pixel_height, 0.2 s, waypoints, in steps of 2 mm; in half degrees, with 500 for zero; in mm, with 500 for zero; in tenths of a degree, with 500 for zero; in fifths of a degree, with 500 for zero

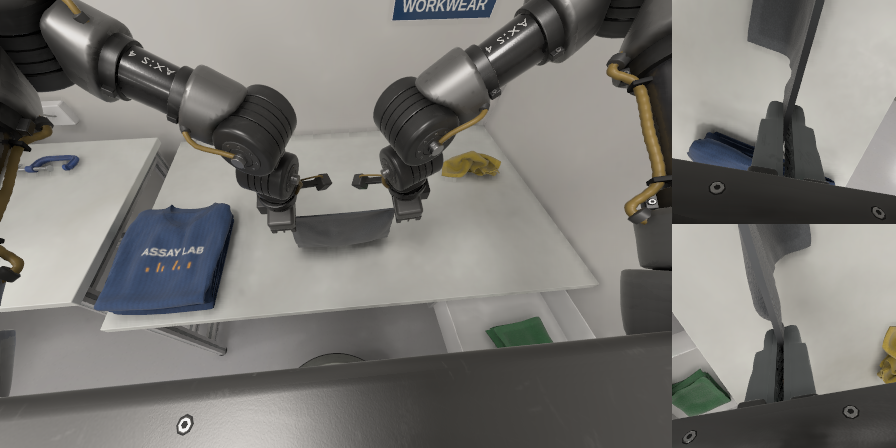R 151 450 356, 18 94 29, -9 -27 96, 3. L -107 459 333, -3 96 27, 9 27 -96, 4. Base. Head -5 55. Camera 1453, 0 82 57, 100 0 0

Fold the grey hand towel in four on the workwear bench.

R405233487499500500498 L288244482495500499502 B500500500 E501500
